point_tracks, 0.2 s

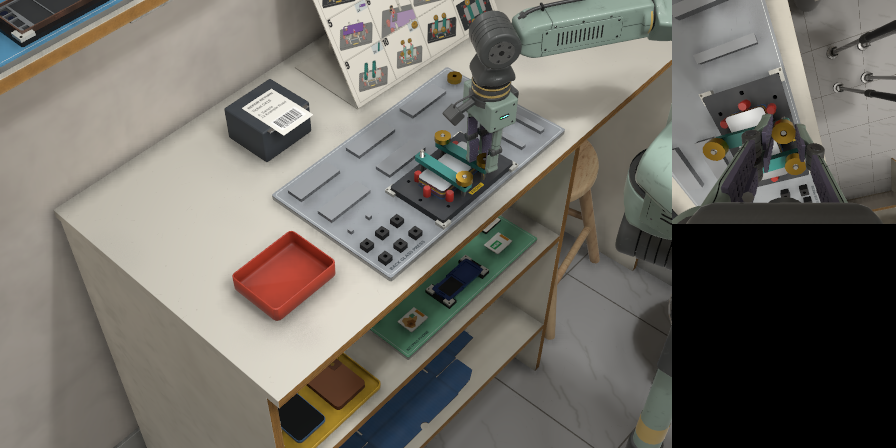R 259 -118 1664, 5 68 73, 47 63 -62, 27. Base. Camera 2080, -5 -68 -73
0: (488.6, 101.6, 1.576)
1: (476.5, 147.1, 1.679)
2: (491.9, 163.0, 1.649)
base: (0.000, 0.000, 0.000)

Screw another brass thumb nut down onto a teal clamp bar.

0: (488.8, 101.2, 1.577)
1: (470.0, 146.7, 1.680)
2: (498.9, 162.6, 1.649)
